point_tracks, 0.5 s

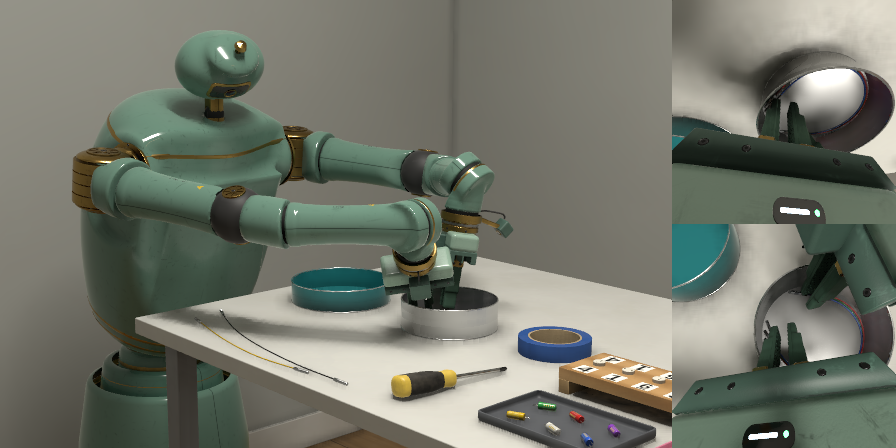R 142 138 1864, 13 66 74, 99 -15 -4, 12. L 191 129 1910, -14 98 13, 12 14 -98, 12. Camera 524, -1 -98 -19
0: (414.9, 260.5, 1.775)
1: (411.1, 307.5, 1.865)
2: (429.9, 304.7, 1.864)
10: (458.0, 229.9, 1.895)
11: (449.1, 300.9, 1.895)
12: (445.1, 297.0, 1.926)

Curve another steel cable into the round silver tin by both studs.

0: (415.9, 254.6, 1.773)
1: (412.0, 302.0, 1.862)
2: (430.8, 299.2, 1.861)
10: (457.9, 225.4, 1.892)
11: (449.0, 296.5, 1.892)
12: (445.0, 292.7, 1.923)
